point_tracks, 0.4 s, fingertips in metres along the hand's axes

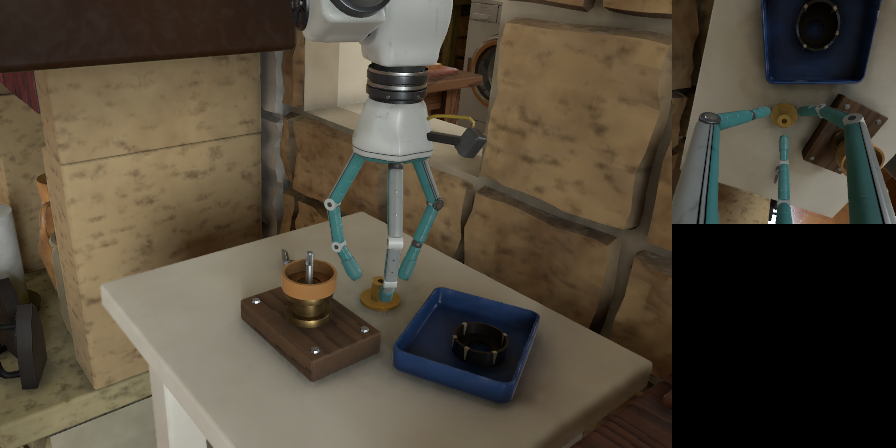R 52 60 698, -4 91 41, -84 19 -51, 50, tips 0 -31 200, 27 15 200, -27 16 200. Base. Camera 1130, 4 -91 -41
0: (388.8, 175.2, 0.648)
1: (405.3, 269.0, 0.715)
2: (355.4, 283.6, 0.680)
3 thumb: (0.000, -0.031, 0.200)
4 index: (0.027, 0.015, 0.200)
5 middle: (-0.027, 0.016, 0.200)
base: (0.000, 0.000, 0.000)

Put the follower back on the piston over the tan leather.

0: (388.3, 180.0, 0.650)
1: (398.6, 274.9, 0.713)
2: (362.0, 285.9, 0.687)
3 thumb: (0.000, -0.021, 0.200)
4 index: (0.018, 0.010, 0.200)
5 middle: (-0.019, 0.011, 0.200)
